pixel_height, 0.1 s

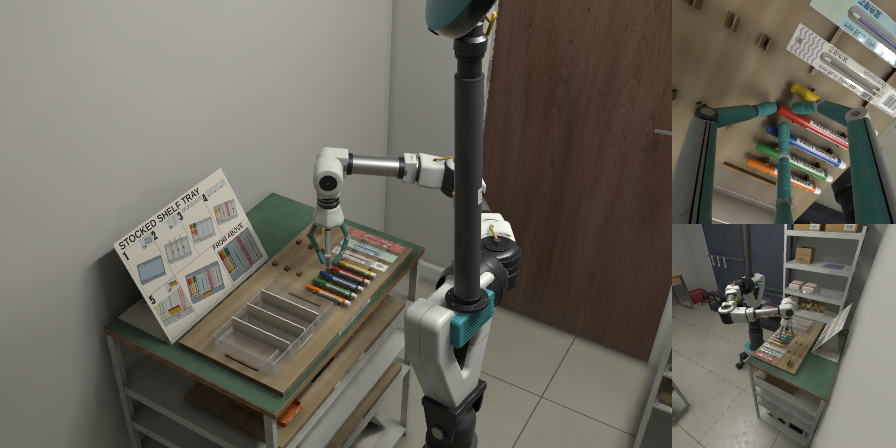R -25 1443 1807, 0 100 0, 85 0 -53, 21, tips 0 -17 199, 15 9 199, -15 9 199. Base. Camera 1491, 0 59 81, 100 0 0

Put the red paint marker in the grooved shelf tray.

R328265038500500500501t500500500i500500500m500500500 B500500500
